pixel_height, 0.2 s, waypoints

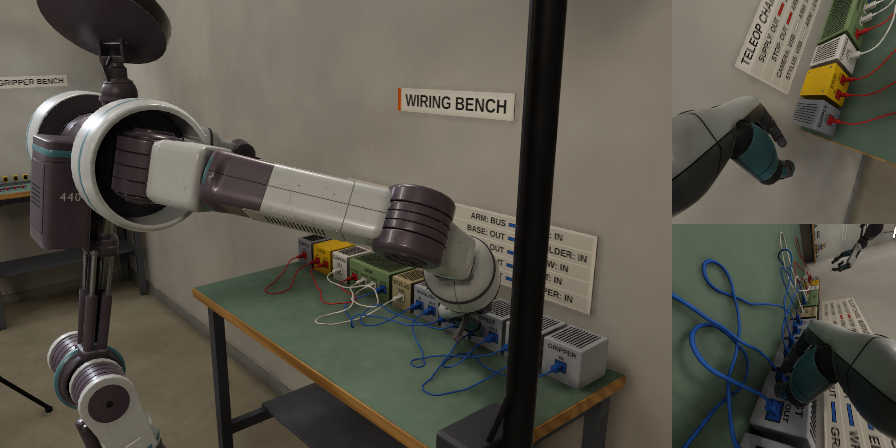R 337 687 1446, 56 71 43, -59 -1 80, 8, tips 22 39 153, 24 78 155, 9 55 79. L -217 537 2162, -2 92 38, -100 0 -5, 14, tips 21 -34 153, 23 -83 155, 9 -54 93. Base. Camera 739, 0 27 96, 100 2 0

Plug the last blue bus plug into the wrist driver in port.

R472328052500500500508t500495500i499505500m499499509 L278206203500500500501t500501500m500500500 B500500500
